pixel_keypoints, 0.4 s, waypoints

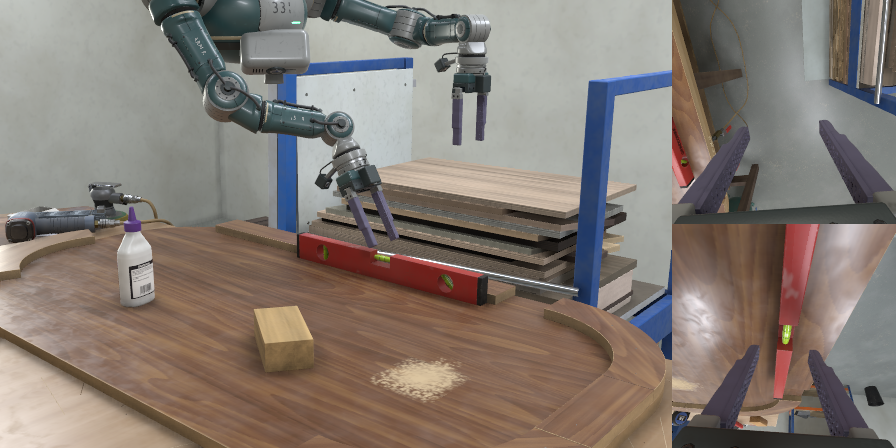R 88 26 1502, 38 92 -11, 66 -19 72, 56. L 288 -188 1701, 0 97 25, 67 -19 72, 80. Camera 500, 0 -97 -25

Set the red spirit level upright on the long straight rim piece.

R521465507534555511554545504 L633286500
